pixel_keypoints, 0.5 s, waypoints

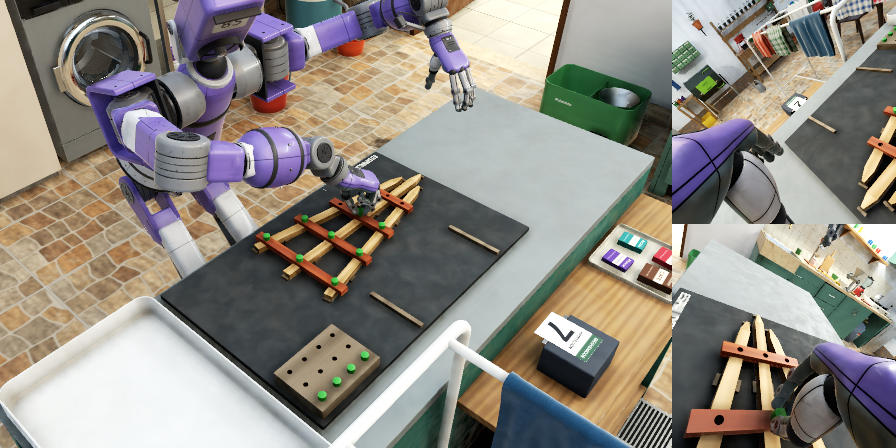R 56 -36 1496, 5 74 67, 95 -24 20, 5, tips 15 36 124, 23 57 125, 5 55 125, -11 43 55. L 254 -302 1540, 0 76 65, -54 -55 64, 96, tips 15 12 123, 21 -106 124, 4 -106 125, -13 -107 122. Base. Camera 1007, 0 -76 -65

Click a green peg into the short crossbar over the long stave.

R522420506519483506526480506t501516494i498490496m500493497r500500500 L612236500
